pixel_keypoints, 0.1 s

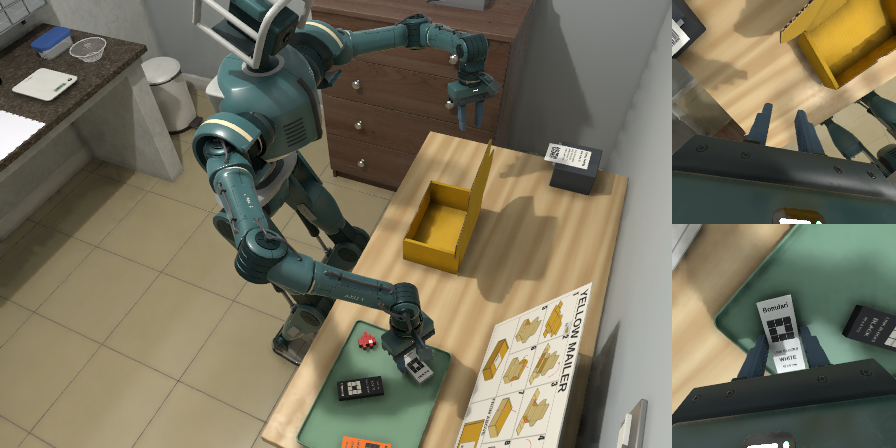R 170 308 1224, 16 73 66, -82 47 -33, 44. L 360 -269 1451, 13 77 63, -96 26 -12, 33. Base. Camera 1153, -8 -66 -75

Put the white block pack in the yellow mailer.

R570654500582692498564711501 L633287500 B500500500
